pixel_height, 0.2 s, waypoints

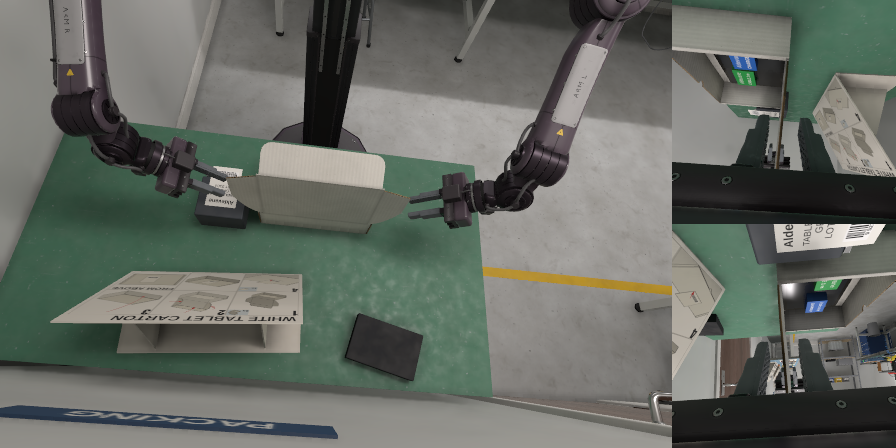R -177 731 371, 79 61 -5, 6 0 100, 28. L 261 731 337, -79 62 6, -7 0 -100, 28. Base. Camera 931, 10 93 37, 99 -11 0

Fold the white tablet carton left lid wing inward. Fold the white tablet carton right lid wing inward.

R228188186 L404209186500500500500 B500500500
